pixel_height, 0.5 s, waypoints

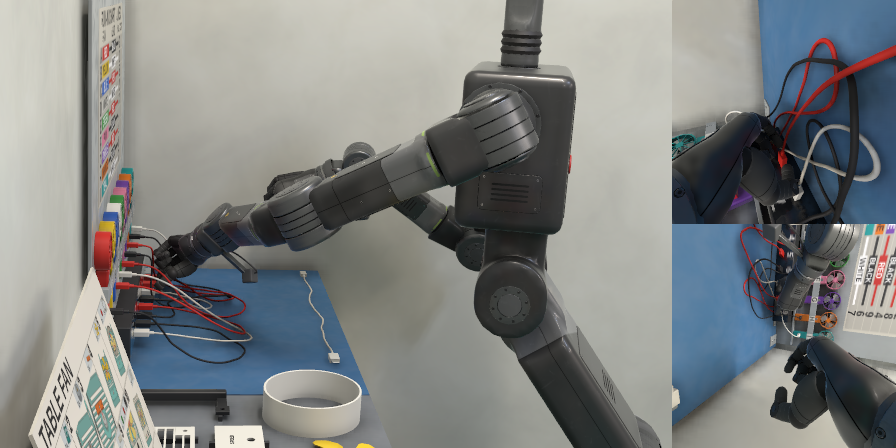R -101 470 2006, -47 64 60, -79 0 -62, 12, tips 17 28 107, 17 66 108, 7 43 74, -9 40 66, -22 39 60. L -320 580 1832, -76 64 -12, 8 -9 -99, 15, tips 18 -26 107, 17 -68 107, 7 -44 74, -10 -41 63, -21 -39 59. Base. Camera 601, 1 23 97, 100 -6 0

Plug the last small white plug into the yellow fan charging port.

R274217130500500500499t500500500i500500500m500500500l500500500 L200236128510491502499t500499500i499500500m500500501r500500502l500500500 B500500500
